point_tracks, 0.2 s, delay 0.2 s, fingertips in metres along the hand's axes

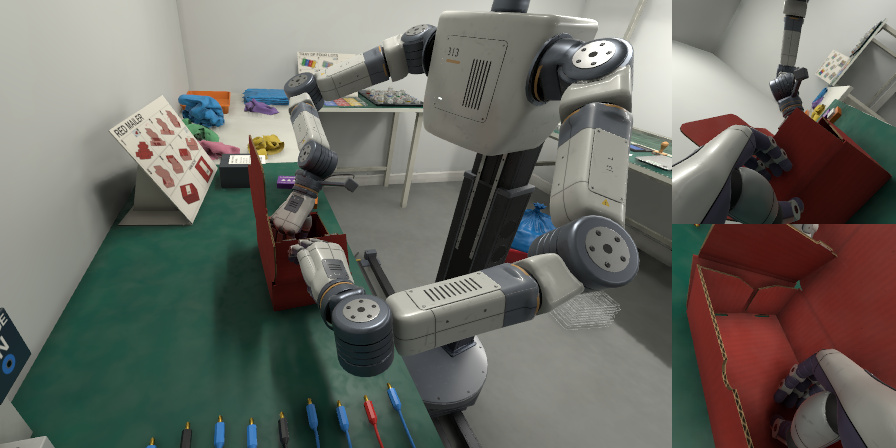R -95 68 800, -6 85 52, -52 42 -75, 13, tips 13 32 123, 21 59 124, 4 62 124, -13 65 122, -28 67 109. L -41 90 609, -43 30 85, 4 95 -31, 32, tips 15 -24 125, 21 -70 125, 4 -72 126, -13 -71 121, -28 -72 109. Base. Camera 496, 6 -85 -52
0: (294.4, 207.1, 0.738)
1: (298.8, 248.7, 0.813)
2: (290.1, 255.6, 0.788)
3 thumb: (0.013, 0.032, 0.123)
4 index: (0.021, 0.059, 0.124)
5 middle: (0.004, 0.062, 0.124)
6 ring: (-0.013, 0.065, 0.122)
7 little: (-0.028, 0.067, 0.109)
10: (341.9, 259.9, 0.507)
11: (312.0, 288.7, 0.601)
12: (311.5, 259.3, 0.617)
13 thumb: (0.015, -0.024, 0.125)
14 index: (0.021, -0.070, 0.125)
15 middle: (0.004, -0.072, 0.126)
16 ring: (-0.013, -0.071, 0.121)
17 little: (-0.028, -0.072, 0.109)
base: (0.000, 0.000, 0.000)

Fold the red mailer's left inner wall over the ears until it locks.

0: (293.4, 213.2, 0.747)
1: (297.8, 253.7, 0.822)
2: (288.9, 260.8, 0.796)
3 thumb: (0.015, 0.033, 0.124)
4 index: (0.021, 0.062, 0.125)
5 middle: (0.004, 0.063, 0.125)
7 little: (-0.028, 0.068, 0.109)
10: (336.7, 253.1, 0.551)
11: (309.6, 285.4, 0.640)
12: (308.6, 258.4, 0.660)
14 index: (0.021, -0.071, 0.125)
15 middle: (0.004, -0.071, 0.126)
16 ring: (-0.012, -0.070, 0.121)
17 little: (-0.028, -0.073, 0.109)
